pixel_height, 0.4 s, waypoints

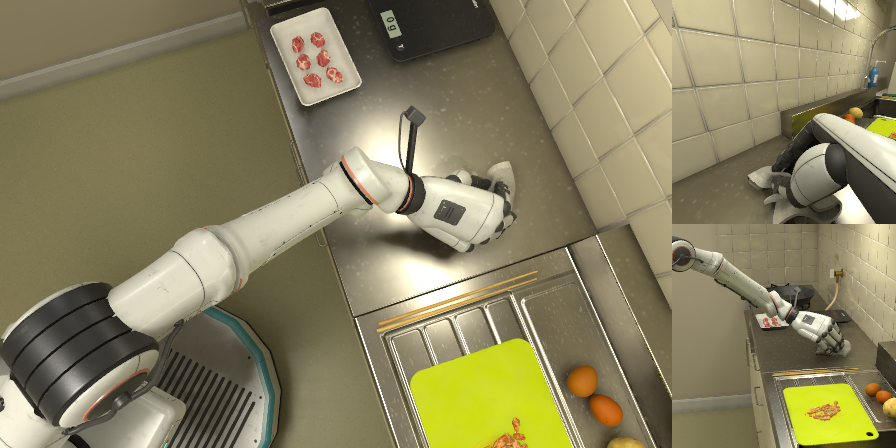R 271 826 258, 53 75 39, 76 -22 -61, 4, tips 21 48 177, 31 71 178, 5 75 180, -17 73 171, -39 73 155. Camera 873, -1 97 23, 100 1 0

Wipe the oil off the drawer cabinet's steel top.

R486173043500500500496t504536486i497481492m501487493r499502501l500500499
